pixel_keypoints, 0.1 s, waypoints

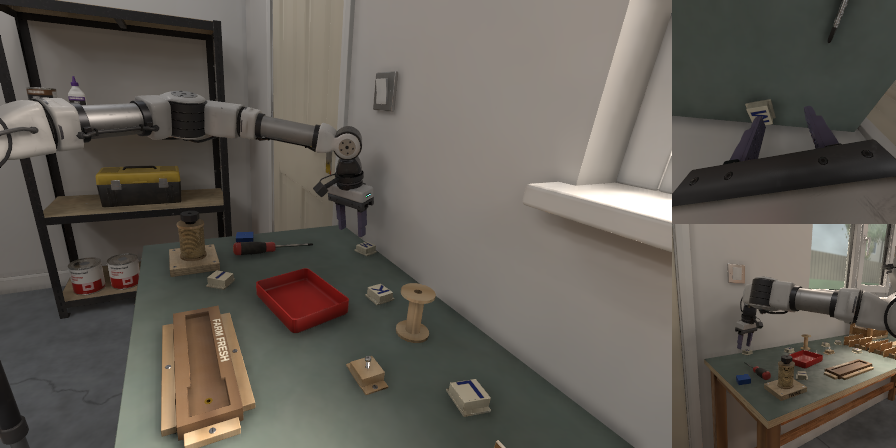R 41 10 904, 6 88 48, -74 -28 61, 56. Base. Camera 1170, 5 -94 -34

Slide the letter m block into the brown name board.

R514443476532510490510497490 B501500500
